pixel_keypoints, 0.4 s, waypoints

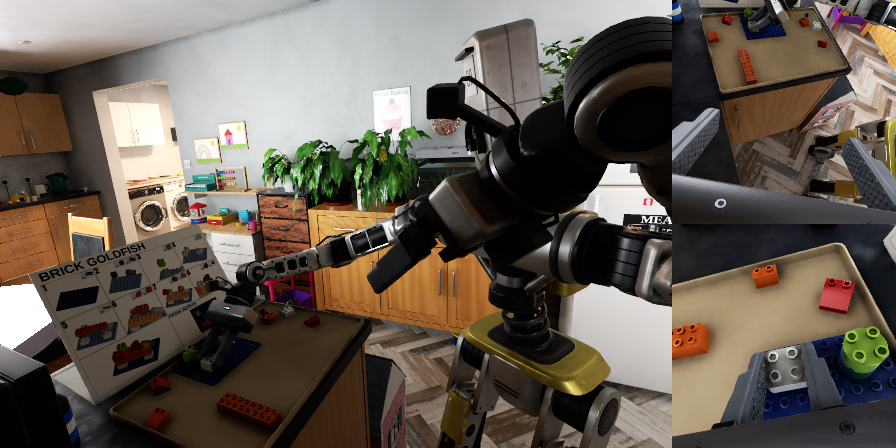R -274 292 781, -31 80 -51, -89 -6 46, 30. L 90 36 358, -35 52 78, 82 -23 52, 110. Base. Camera 1413, -7 -97 -25

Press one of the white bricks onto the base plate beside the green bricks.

R400625501378701510372699492 B500500500
